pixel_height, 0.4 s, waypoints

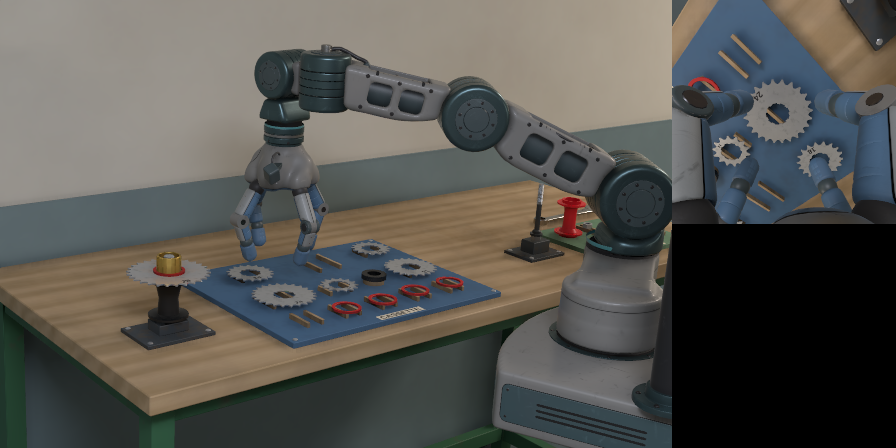R -59 513 1622, 0 100 0, -62 0 79, 85, tips 0 -52 158, 52 0 157, 0 52 158, -52 0 158. Base. Camera 605, 1 28 96, 100 -5 0

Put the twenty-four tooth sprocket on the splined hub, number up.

R284274042500500500501t500501500i500500500m500500500r500500500 B500500500
